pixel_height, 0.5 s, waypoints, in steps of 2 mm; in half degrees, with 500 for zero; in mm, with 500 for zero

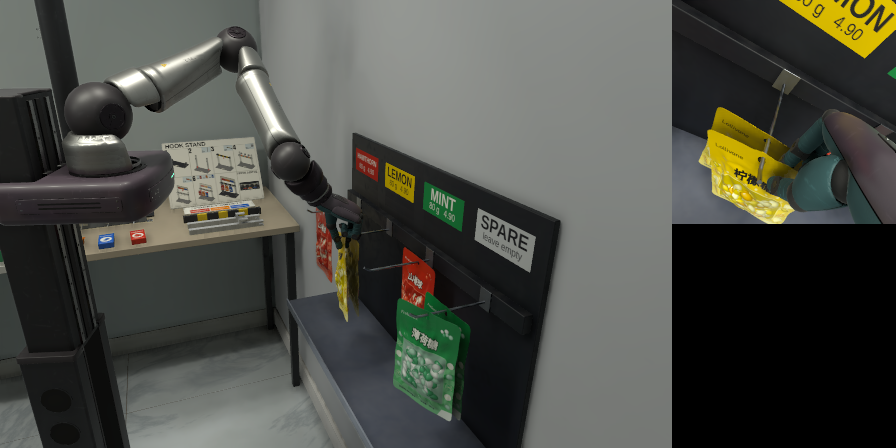R 14 426 988, -1 99 12, 97 -2 23, 0, tips 17 39 125, 16 54 126, 6 43 70, -10 41 62, -21 40 56. Camera 1522, 0 36 93, 100 0 0

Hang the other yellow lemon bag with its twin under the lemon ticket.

R342242547488495498501t498497499i499504499m500500504r500499503l500500502
